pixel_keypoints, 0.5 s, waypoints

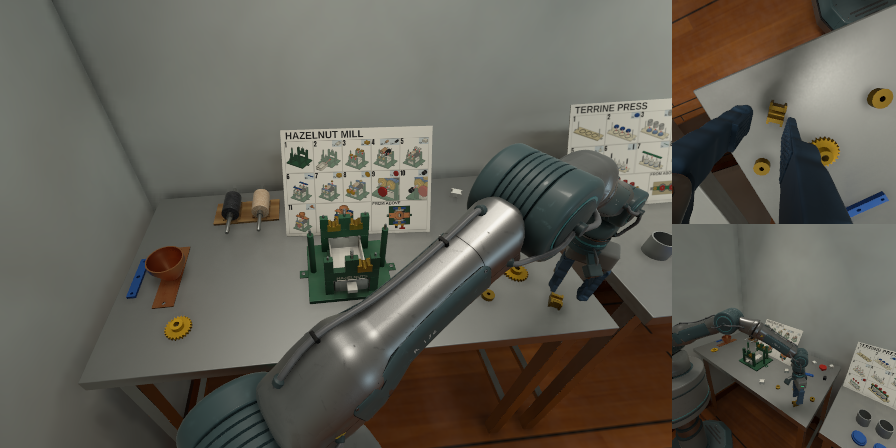R 514 142 806, 2 74 67, -85 -35 41, 40. Base. Camera 713, -2 -74 -67

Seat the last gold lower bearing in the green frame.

R733559536723616535696602531 B500500500
